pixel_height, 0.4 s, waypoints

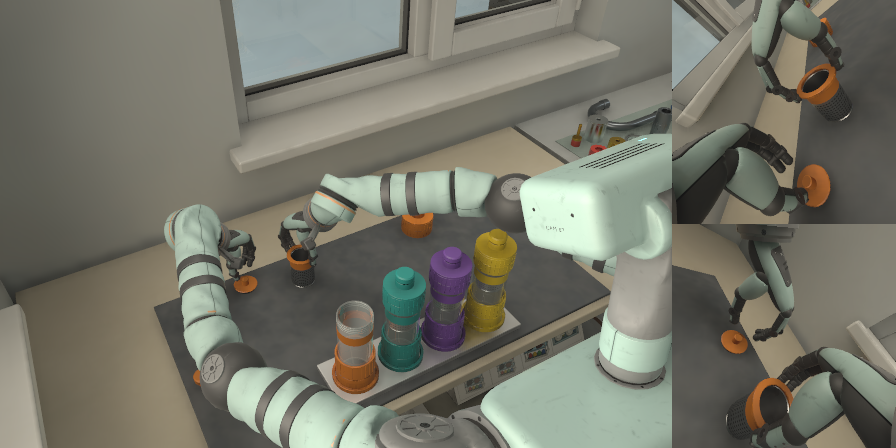R -94 804 859, 0 100 0, -74 0 67, 50, tips 12 3 105, 18 65 105, 3 66 105. L -205 826 841, 0 100 0, -38 0 -92, 29, tips 13 -19 104, 18 -60 105, 4 -60 105. Base. Camera 886, -2 65 76, 100 3 0

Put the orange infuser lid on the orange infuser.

R298250086500500500485t501513500i499490499m500496500 L241267060500500500499t500500500i500500500m500500501 B500500500
